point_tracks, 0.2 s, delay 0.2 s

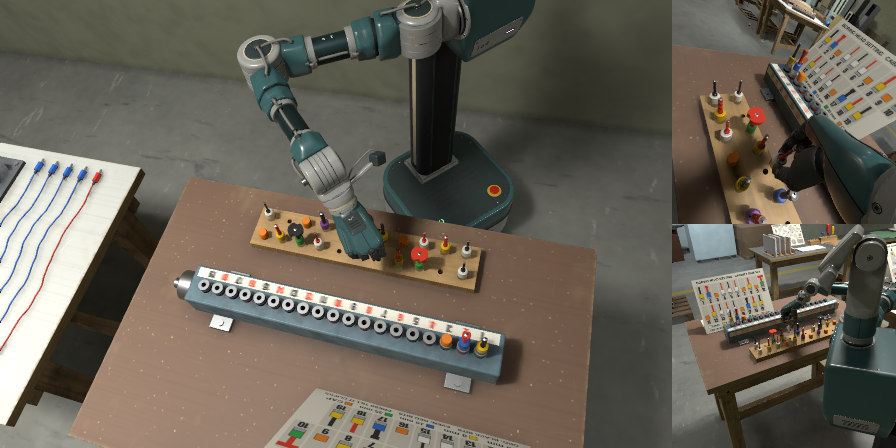R 86 50 1102, 28 39 88, 40 78 -48, 5, tips 15 31 124, 16 60 125, 6 44 68, -10 41 59, -21 40 54. Base. Camera 1874, -13 -47 -87
0: (362.5, 224.7, 0.997)
1: (373.3, 242.0, 1.108)
2: (378.6, 251.7, 1.096)
3: (0.015, 0.031, 0.124)
4: (0.016, 0.060, 0.125)
5: (0.006, 0.044, 0.068)
6: (-0.010, 0.041, 0.059)
7: (-0.021, 0.040, 0.054)
base: (0.000, 0.000, 0.000)

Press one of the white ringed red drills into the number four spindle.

0: (379.7, 248.5, 0.919)
1: (390.5, 265.6, 1.029)
2: (394.8, 274.2, 1.019)
3: (0.018, 0.059, 0.113)
4: (0.020, 0.034, 0.114)
5: (0.006, 0.044, 0.063)
6: (-0.011, 0.042, 0.056)
7: (-0.021, 0.041, 0.051)
